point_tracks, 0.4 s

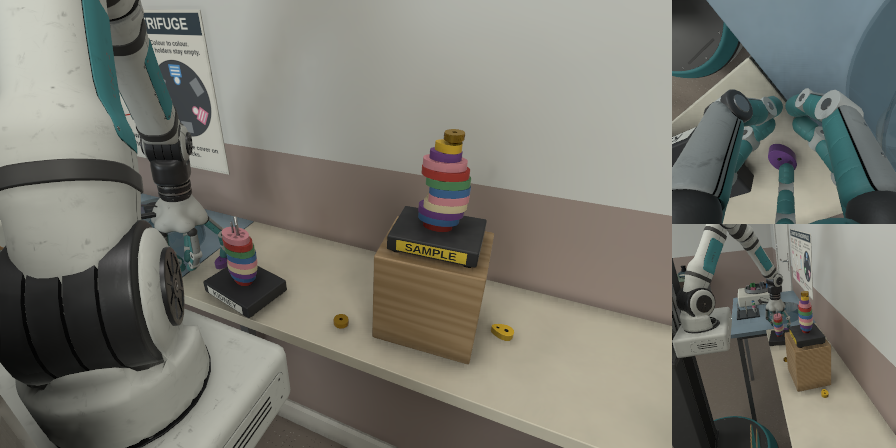R -310 76 847, -4 88 48, 45 -42 79, 56, tips 0 -16 147, 16 -5 147, 10 13 147, -42 63 147, -16 -5 147. Camera 523, -3 -86 -51
0: (177.3, 208.2, 0.789)
1: (172.0, 269.0, 0.818)
2: (199.0, 251.2, 0.877)
3: (0.000, -0.016, 0.147)
4: (0.016, -0.005, 0.147)
5: (0.010, 0.013, 0.147)
6: (-0.042, 0.063, 0.147)
7: (-0.016, -0.005, 0.147)

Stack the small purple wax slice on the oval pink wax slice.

0: (175.7, 198.8, 0.780)
1: (170.0, 260.3, 0.808)
2: (196.5, 243.8, 0.866)
4: (0.015, -0.005, 0.147)
6: (-0.042, 0.058, 0.147)
7: (-0.015, -0.005, 0.147)
